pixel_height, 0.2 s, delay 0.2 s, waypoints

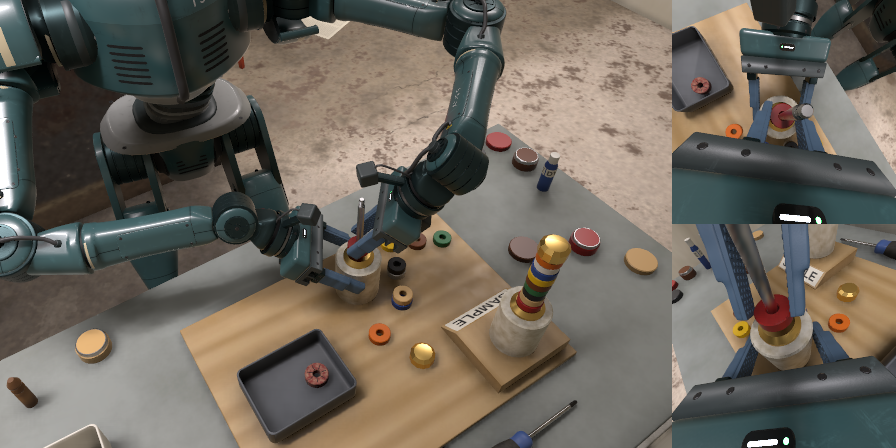R 33 715 543, 84 54 0, 0 -1 -100, 71. L 37 651 543, -56 82 10, 17 0 99, 33. Base. Camera 784, 0 75 66, 100 0 0

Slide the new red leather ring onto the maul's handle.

R354265070501500499490 L358243124500500501513 B500500500
